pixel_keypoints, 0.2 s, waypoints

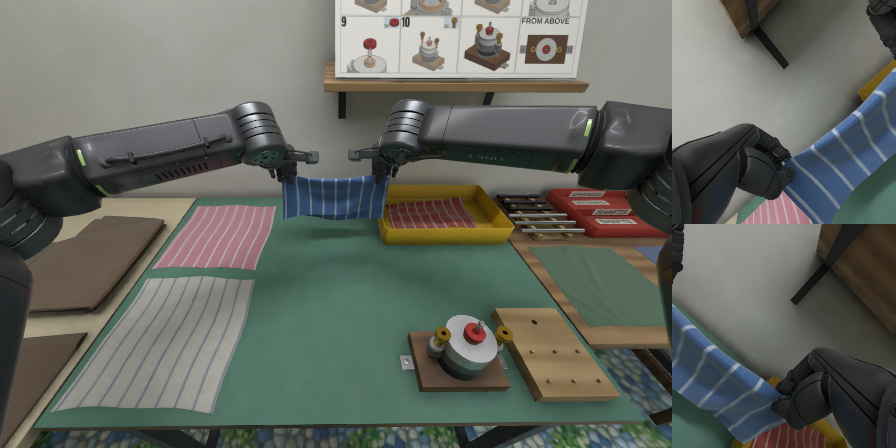R 93 -104 571, 0 61 79, -1 -79 61, 0, tips 12 30 103, 18 39 104, 4 40 103, -10 39 102, -23 40 92. L -103 -97 563, 0 61 79, 1 79 -61, 0, tips 15 -38 101, 20 -51 106, 3 -49 105, -10 -45 103, -24 -45 92. Base. Head 0 40. Camera 473, 1 -76 -65

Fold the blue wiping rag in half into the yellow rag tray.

R550359502542435500541426500t504523490i497485492m501495498r500500500l499501500 L446361500454438499455429499t501481490i497517493m501507496r500500500l500500500 B501408498 E495501
